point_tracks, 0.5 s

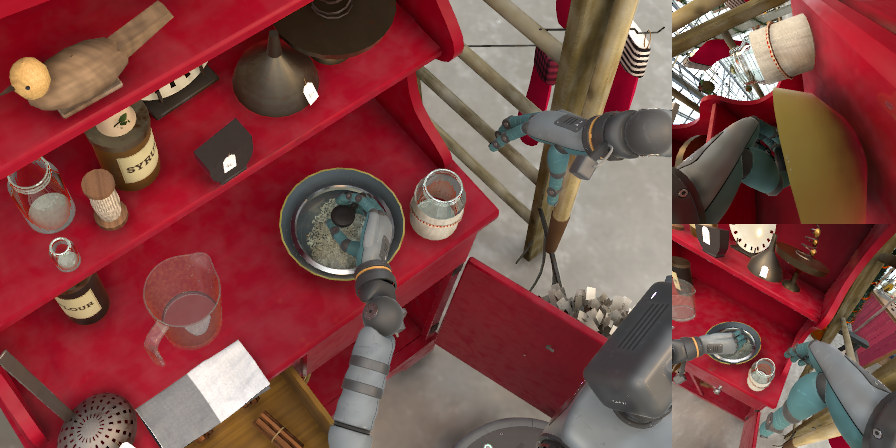R 279 -79 1319, -22 54 81, -64 -71 30, 96, tips 15 -12 123, 21 106 124, 4 107 126, -12 107 122, -28 105 102. L 8 -14 1511, -70 -45 56, -64 74 -21, 25, tips 16 -26 124, 21 -65 126, 3 -67 126, -12 -60 121, -28 -62 109. Camera 1446, 3 -44 -90
0: (558.6, 117.9, 1.222)
1: (551.9, 197.0, 1.302)
2: (496.8, 142.6, 1.336)
3: (0.015, -0.012, 0.123)
4: (0.021, 0.106, 0.124)
5: (0.004, 0.107, 0.126)
6: (-0.012, 0.107, 0.122)
7: (-0.028, 0.105, 0.102)
10: (391.8, 247.3, 1.443)
11: (331.4, 224.2, 1.506)
12: (348.3, 204.9, 1.515)
13: (0.016, -0.026, 0.124)
14: (0.021, -0.065, 0.126)
15: (0.003, -0.067, 0.126)
16: (-0.012, -0.060, 0.121)
17: (-0.028, -0.062, 0.109)

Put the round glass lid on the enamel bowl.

0: (558.7, 117.9, 1.222)
1: (552.0, 197.0, 1.302)
2: (496.9, 142.7, 1.336)
3: (0.015, -0.013, 0.123)
5: (0.004, 0.106, 0.126)
6: (-0.013, 0.107, 0.122)
10: (391.6, 247.3, 1.444)
11: (330.7, 224.9, 1.506)
12: (348.7, 204.4, 1.516)
13: (0.016, -0.025, 0.124)
14: (0.021, -0.066, 0.126)
15: (0.003, -0.069, 0.126)
16: (-0.012, -0.062, 0.121)
17: (-0.028, -0.064, 0.109)
